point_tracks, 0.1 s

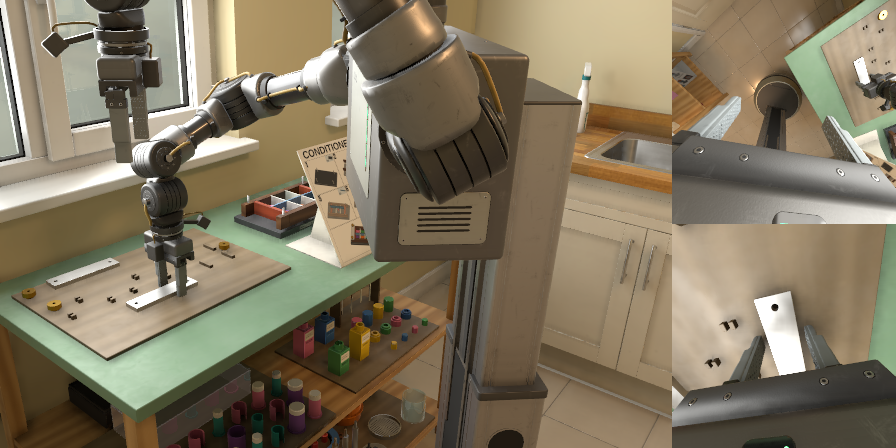R -359 135 1400, -2 92 39, 78 26 -57, 54. L -282 -115 888, -2 92 38, -9 -38 92, 110. Base. Camera 693, 2 -92 -38
0: (166.8, 234.6, 1.354)
1: (160.6, 279.5, 1.422)
2: (182.0, 290.1, 1.379)
10: (122.9, 51.9, 0.842)
11: (140.8, 128.8, 0.948)
12: (122.1, 153.7, 0.828)
base: (0.000, 0.000, 0.000)

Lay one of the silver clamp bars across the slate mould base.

0: (166.9, 234.6, 1.354)
1: (166.3, 282.2, 1.410)
2: (176.2, 287.2, 1.391)
10: (123.1, 51.8, 0.842)
11: (140.9, 128.7, 0.948)
12: (122.3, 153.7, 0.828)
